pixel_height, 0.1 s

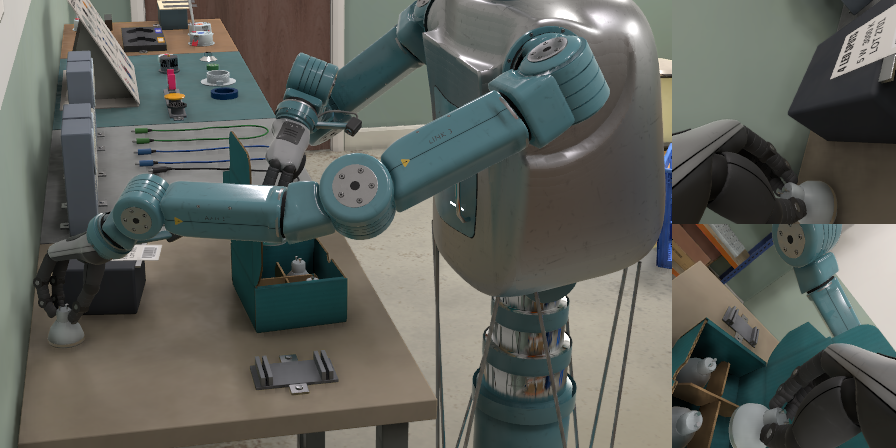R -94 589 1560, -28 95 -11, -17 -16 -97, 13, tips 16 32 124, 21 60 125, 4 60 125. L -375 677 1399, -23 97 -7, 85 17 -50, 14, tips 15 -34 124, 21 -62 125, 4 -62 125. Base. Camera 724, 0 36 93, 100 0 0

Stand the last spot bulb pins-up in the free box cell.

R272228126499490500487t501511497i499494498m500496498 L066309047500500500486t501488496i499508497m500504499 B500500500
